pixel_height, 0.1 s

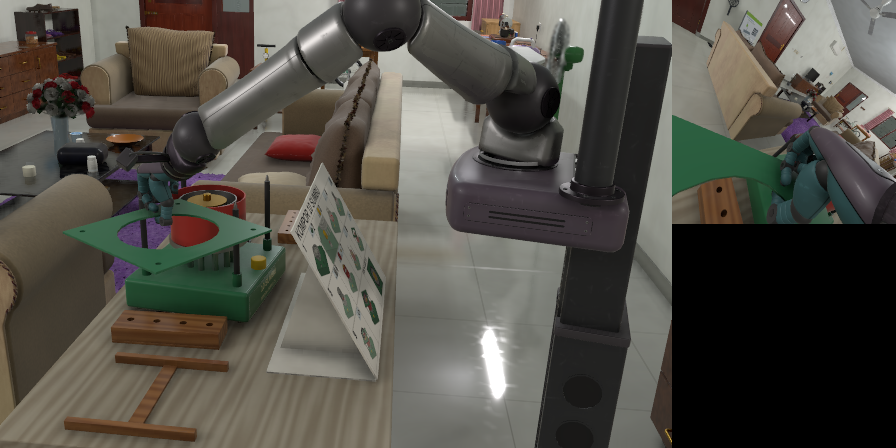R -313 426 1174, -15 97 20, -58 -25 77, 6, tips 16 16 108, 19 29 94, 6 44 74, -9 31 94, -21 39 59. Base. Camera 666, 1 35 94, 100 -3 0

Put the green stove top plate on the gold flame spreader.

R175194258499528499499t500501499i500502502m500500500r500501502l500500500
